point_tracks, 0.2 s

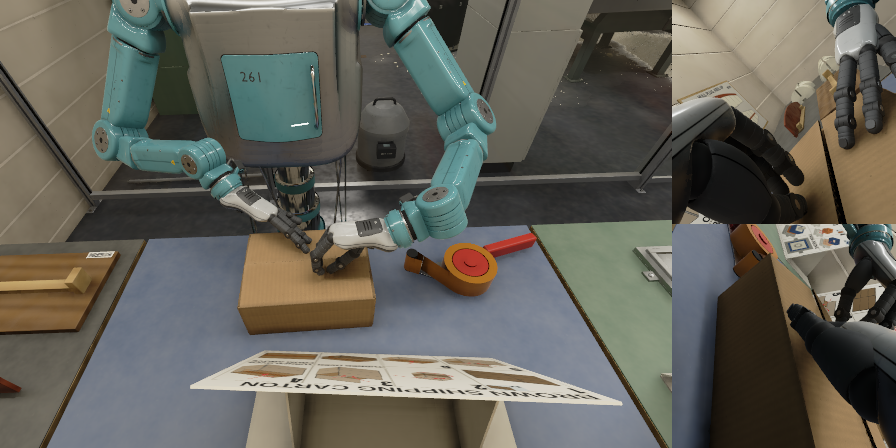R -142 44 720, 13 85 51, 87 15 -47, 30, tips 55 104 75, 27 143 97, 2 153 102. L -16 76 606, -47 68 57, 87 24 44, 6, tips 13 -38 124, 21 -58 126, 4 -58 125. Base. Camera 616, -2 -70 -71
0: (255.6, 193.5, 0.659)
1: (260.7, 241.1, 0.732)
2: (278.4, 245.2, 0.709)
3: (0.055, 0.104, 0.075)
4: (0.027, 0.143, 0.097)
5: (0.002, 0.153, 0.102)
10: (360.0, 219.8, 0.538)
11: (332.3, 265.9, 0.611)
12: (319.8, 263.2, 0.600)
13: (0.013, -0.038, 0.124)
14: (0.021, -0.058, 0.126)
15: (0.004, -0.058, 0.125)
base: (0.000, 0.000, 0.000)

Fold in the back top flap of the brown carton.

0: (255.6, 195.2, 0.660)
1: (260.4, 242.0, 0.734)
2: (277.0, 246.4, 0.712)
4: (0.028, 0.144, 0.095)
5: (0.003, 0.147, 0.108)
10: (359.6, 224.4, 0.546)
11: (333.0, 269.2, 0.621)
12: (319.3, 266.4, 0.608)
13: (0.016, -0.035, 0.125)
14: (0.021, -0.059, 0.125)
